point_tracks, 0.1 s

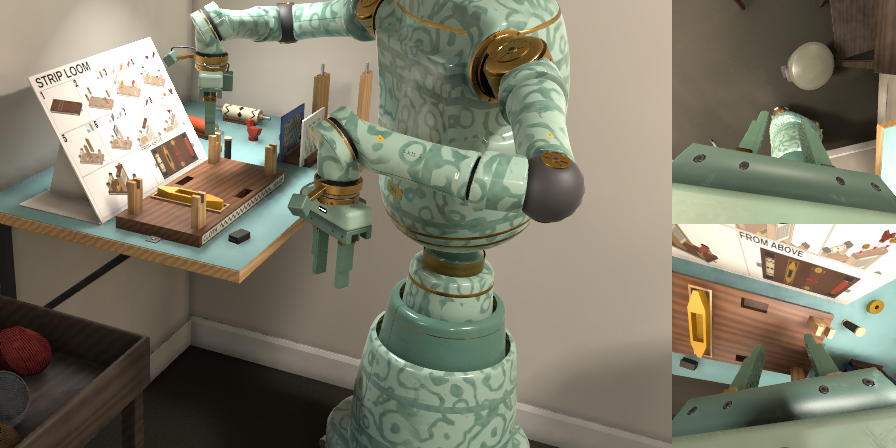R -264 -209 1927, -7 91 41, -11 -41 90, 55. L -8 72 1364, -8 91 41, -62 -36 69, 43. Base. Camera 741, 7 -91 -40
0: (210.1, 67.3, 1.879)
1: (208.9, 129.1, 1.893)
2: (209.3, 117.8, 1.961)
10: (335.9, 196.7, 1.315)
11: (316.7, 262.9, 1.385)
12: (342.8, 279.8, 1.342)
base: (0.000, 0.000, 0.000)

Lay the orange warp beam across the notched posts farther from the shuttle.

0: (213.9, 61.8, 1.931)
1: (210.7, 121.9, 1.945)
2: (215.2, 111.3, 2.014)
10: (335.8, 196.8, 1.315)
11: (316.7, 263.1, 1.385)
12: (342.8, 280.0, 1.342)
